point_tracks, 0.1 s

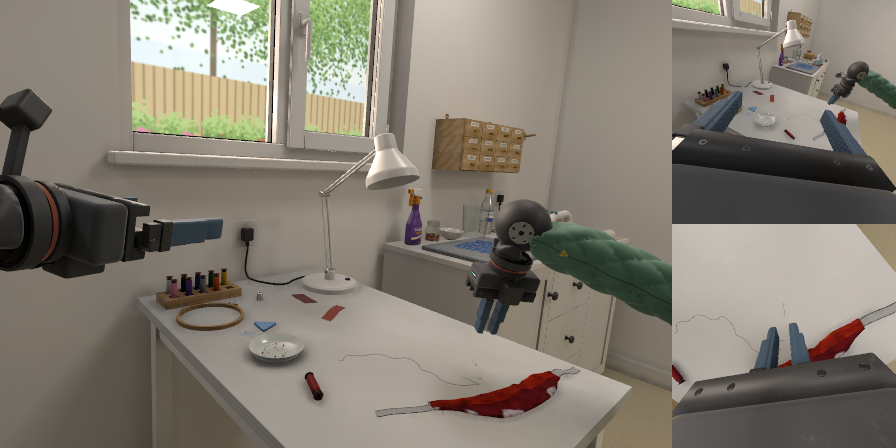R 284 192 777, -15 91 39, 99 11 12, 16. L -179 -8 435, 39 -5 92, 90 20 -38, 110. Camera 380, 6 -99 -16
0: (505.4, 269.8, 0.730)
1: (476.7, 324.1, 0.775)
2: (494.7, 325.7, 0.779)
10: (46.9, 220.6, 0.325)
11: (213.7, 228.6, 0.410)
12: (121.0, 204.1, 0.459)

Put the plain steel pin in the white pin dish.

0: (491.9, 277.6, 0.742)
1: (470.6, 334.9, 0.778)
2: (489.4, 335.9, 0.779)
10: (46.6, 220.6, 0.324)
11: (213.6, 228.4, 0.410)
12: (120.8, 203.9, 0.459)
